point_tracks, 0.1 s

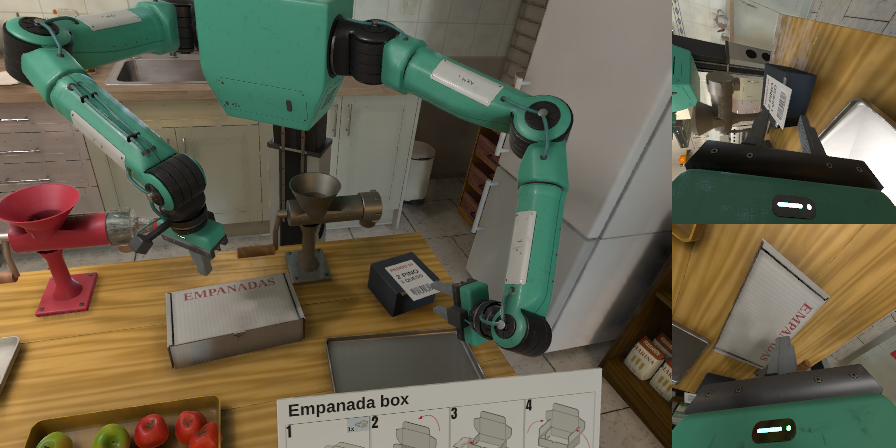R -251 83 824, 0 72 70, -90 -30 32, 0. L 213 153 892, -43 -11 90, 15 97 19, 43. Base. Camera 717, 7 -82 -57
0: (188.3, 221.2, 0.741)
1: (207.7, 268.3, 0.821)
2: (199.3, 264.8, 0.827)
10: (480.6, 314.5, 0.785)
11: (439.7, 311.2, 0.898)
12: (436.4, 282.7, 0.886)
base: (0.000, 0.000, 0.000)

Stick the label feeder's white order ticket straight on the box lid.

0: (188.3, 221.1, 0.741)
1: (207.7, 268.2, 0.821)
2: (199.3, 264.7, 0.827)
10: (475.7, 310.8, 0.797)
11: (435.8, 308.0, 0.910)
12: (432.6, 279.8, 0.898)
